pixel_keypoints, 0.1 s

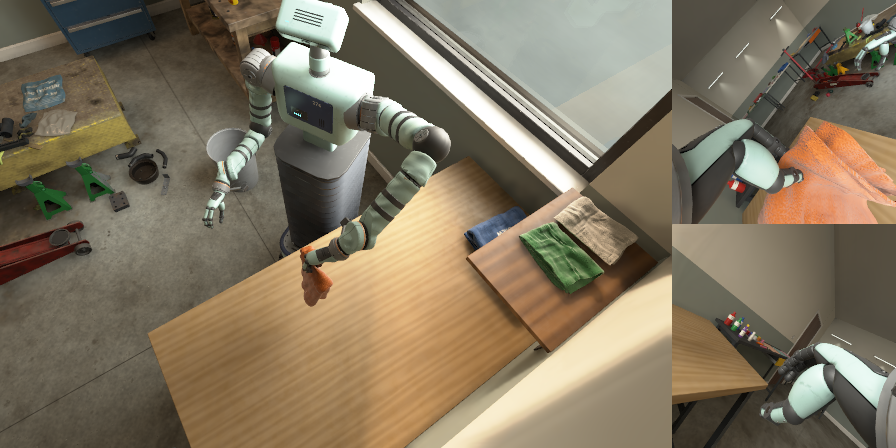R -444 -4 1322, -7 92 38, -38 33 -86, 42, tips 13 12 105, 18 67 105, 4 67 105. L -71 127 1045, -23 53 82, 92 -14 35, 6, tips 14 -24 105, 18 -43 106, 5 -43 107. Base. Camera 1342, 3 -48 -88

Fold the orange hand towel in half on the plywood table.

R378452499386493503373503496t500500500i500500500m500500500 L483536500478564498472566501t502471488i497522488m499512493 B481522448
